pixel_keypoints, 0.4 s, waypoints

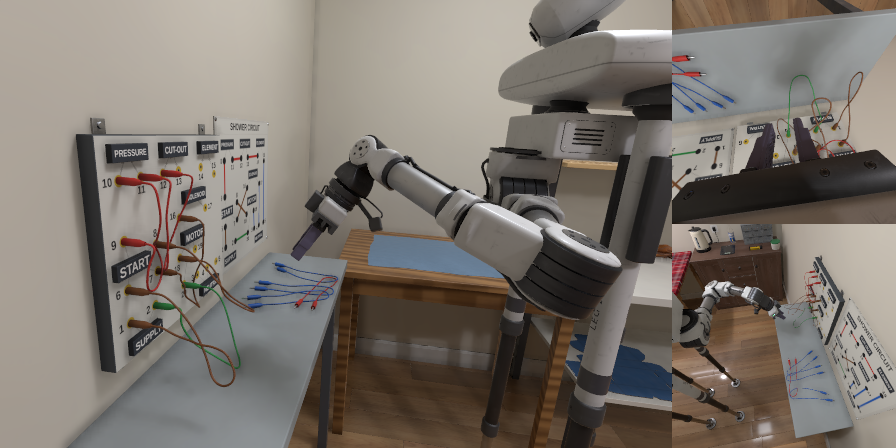R -71 51 721, -61 77 17, 1 23 -97, 26. Base. Camera 1247, 6 -97 -24

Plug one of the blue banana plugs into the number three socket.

R490501716459556689461567702 B500500500
